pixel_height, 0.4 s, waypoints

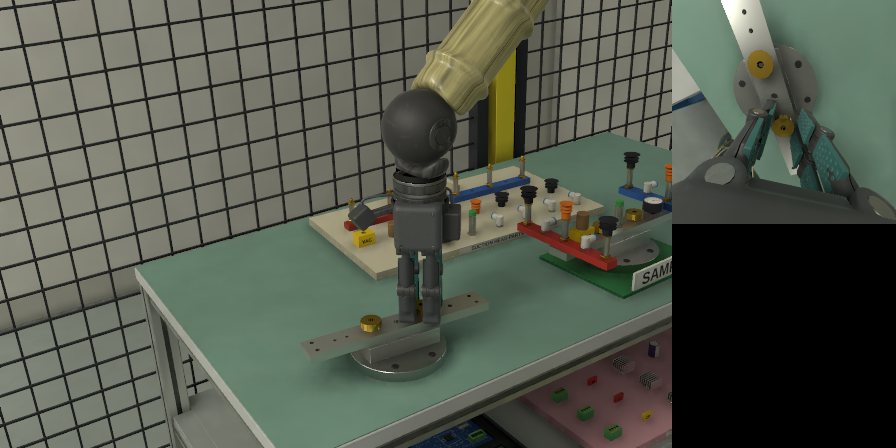R 74 503 872, -1 100 1, 18 0 98, 30. Base. Camera 570, -3 41 91, 100 7 0

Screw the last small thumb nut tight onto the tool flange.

R420301067501398499500 B500500500
